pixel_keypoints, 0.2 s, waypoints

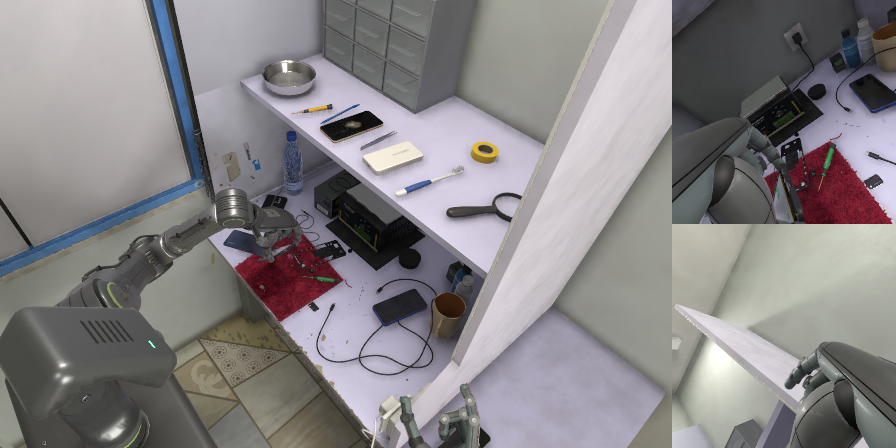R 173 304 790, -24 -94 25, 91 -30 -27, 60, tips 18 3 148, 18 109 149, 8 52 88, -12 47 78, -26 47 71. L -144 70 1253, -1 69 73, -75 47 -46, 45, tips 18 -14 148, 18 -98 149, 8 -54 74, -12 -51 67, -26 -50 61. Camera 1131, 3 -69 -72

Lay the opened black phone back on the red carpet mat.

R619864500575767501623753499t500500500i500500500m500500500r500500500l500500499 L444495500441547503455534498t503457489i504545489m500501501r500500500l500500500
